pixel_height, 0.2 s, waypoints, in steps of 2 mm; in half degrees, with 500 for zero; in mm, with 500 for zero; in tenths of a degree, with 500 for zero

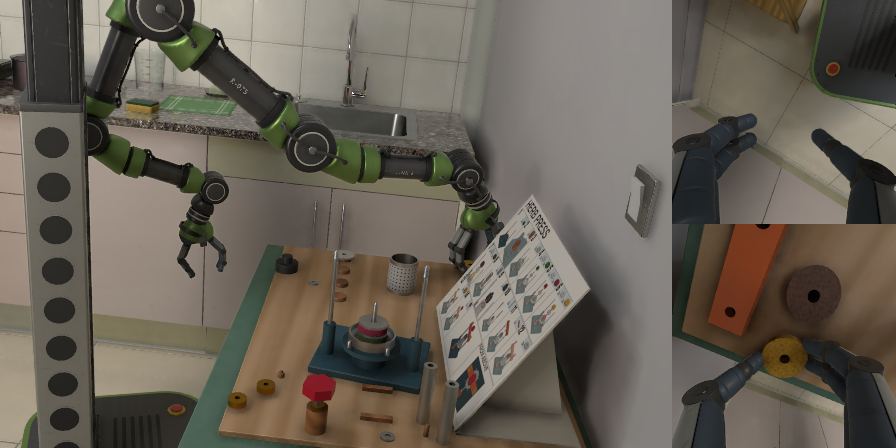R 368 651 1551, -1 100 0, -88 -1 -47, 41, tips 0 -29 145, 12 28 147, -12 29 147. L -281 860 1853, 23 97 8, -92 25 -30, 59, tips 0 39 145, 12 -37 146, -12 -37 146. Base. Camera 1500, 3 35 94, 100 -9 0

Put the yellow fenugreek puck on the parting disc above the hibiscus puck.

R470255436500500500485t500509498i500492498m500492498 L205268320500500500501t500500500i500500500m500500500 B500500500
